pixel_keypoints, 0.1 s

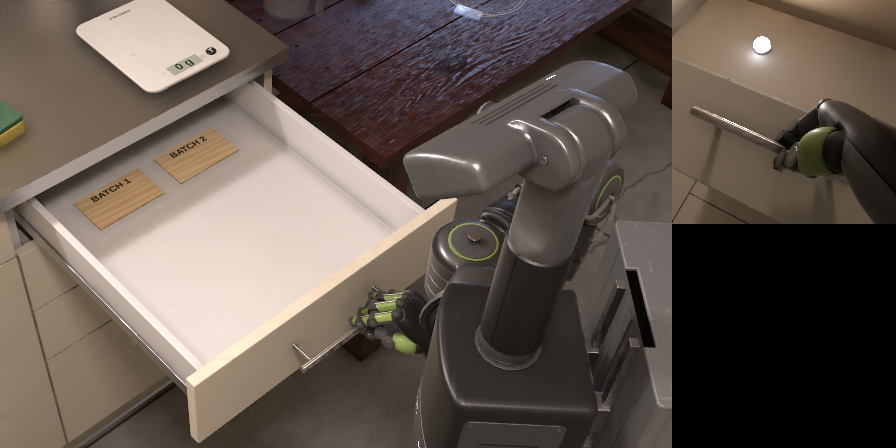R 38 149 1440, -90 7 42, -27 -86 -44, 0, tips 14 46 112, 25 66 113, 9 58 115, -11 57 109, -28 73 99. Camera 1189, 6 -67 -74

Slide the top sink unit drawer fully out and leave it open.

R609649495t511542470i498485496m496487494r500500501l500500500
